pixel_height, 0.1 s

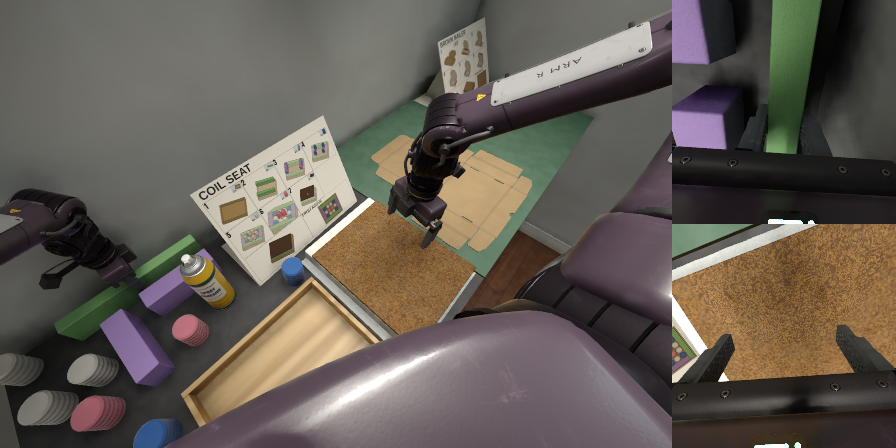R 176 518 373, 0 100 -1, 54 0 -84, 110. L -516 633 282, 0 100 0, -73 0 68, 31. Base. Head -25 54. Camera 691, 0 81 59, 100 0 0

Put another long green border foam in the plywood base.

R407225174 L131276075500500500495 B500500500
